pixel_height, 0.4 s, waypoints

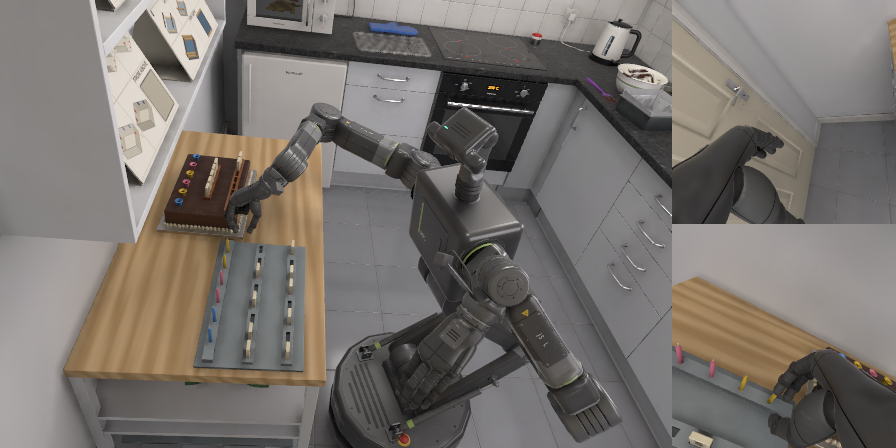R -142 880 993, -3 98 -21, -100 -3 3, 20, tips 15 29 124, 24 64 125, 7 64 125, -10 40 66, -22 39 59. L 253 741 491, 0 100 1, 75 0 66, 96, tips 15 12 123, 21 -106 124, 4 -106 125, -13 -107 122, -28 -104 102. Base. Camera 999, 8 64 76, 99 -12 0

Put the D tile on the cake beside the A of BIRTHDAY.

R244270113499497500499t500499500i500500500m500500500r500500500l500500500 L424373258 B500500500
